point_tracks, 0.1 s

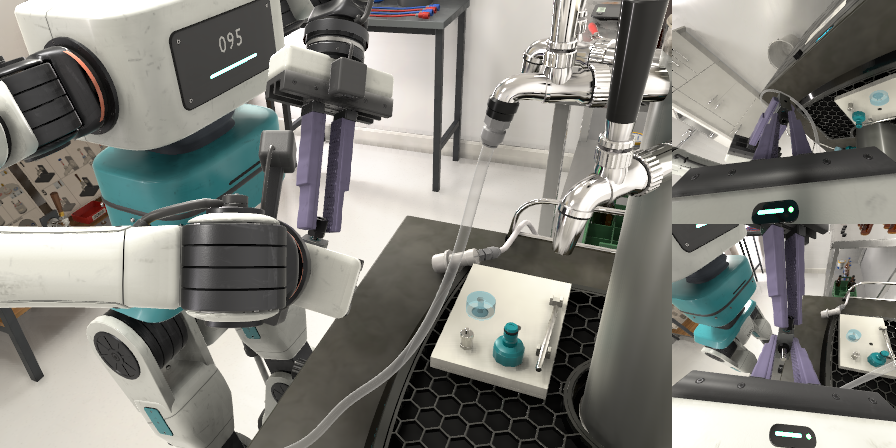R -30 42 611, 12 6 99, 95 28 -14, 26. L -17 -5 607, -9 99 -10, 87 12 48, 17. Base. Camera 1417, -7 -84 -54
0: (282.1, 264.1, 0.492)
1: (286.0, 256.9, 0.614)
2: (327.5, 269.5, 0.608)
10: (328.9, 105.7, 0.619)
11: (334.3, 220.7, 0.616)
12: (302.5, 216.1, 0.598)
base: (0.000, 0.000, 0.000)

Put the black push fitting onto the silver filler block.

0: (282.6, 262.9, 0.492)
1: (297.8, 259.4, 0.612)
2: (315.9, 264.8, 0.609)
10: (343.3, 111.0, 0.623)
11: (327.7, 222.5, 0.608)
12: (308.9, 218.0, 0.606)
